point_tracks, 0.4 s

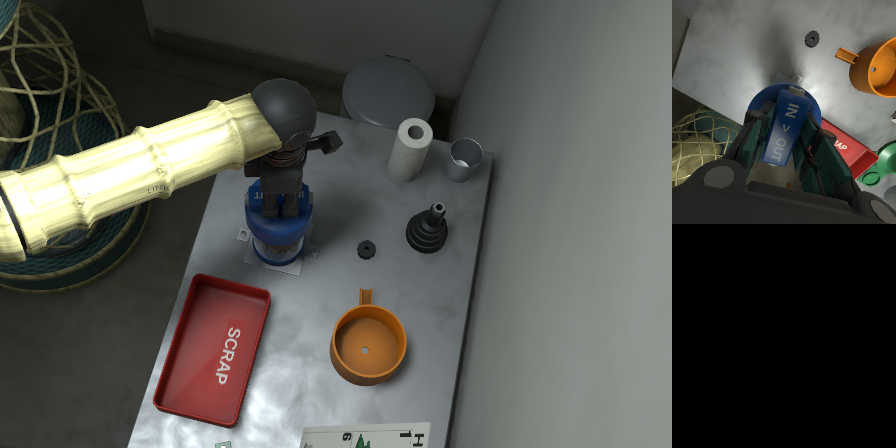R -83 -42 1123, -8 39 92, 6 92 -38, 34. Base. Camera 1213, 7 -39 -92
0: (279.5, 157.0, 1.013)
1: (278.3, 178.7, 1.133)
2: (279.4, 211.4, 1.113)
base: (0.000, 0.000, 0.000)

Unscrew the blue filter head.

0: (278.6, 155.8, 1.009)
1: (290.8, 168.6, 1.138)
2: (265.3, 221.0, 1.101)
